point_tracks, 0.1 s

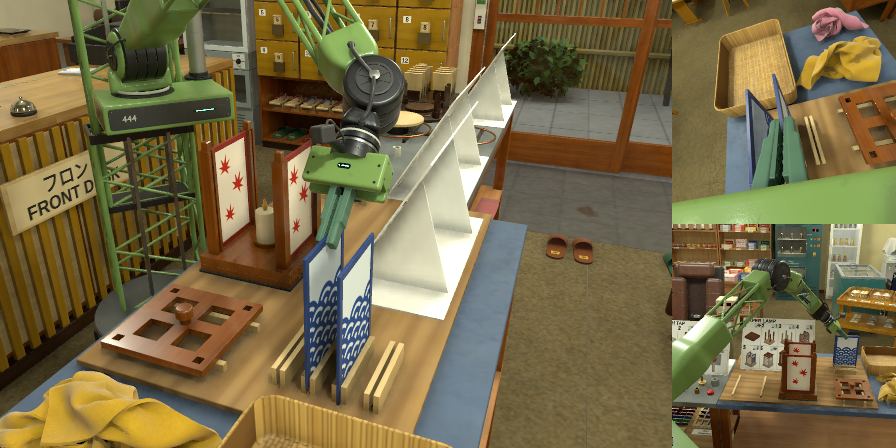R -15 34 752, -28 90 -33, -93 -17 33, 3. Base. Camera 566, 1 -90 -43
0: (348.5, 168.9, 0.792)
1: (331.6, 250.5, 0.749)
2: (315.4, 247.3, 0.756)
base: (0.000, 0.000, 0.000)

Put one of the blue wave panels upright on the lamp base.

0: (342.6, 140.5, 0.781)
1: (325.1, 221.4, 0.737)
2: (310.7, 219.0, 0.744)
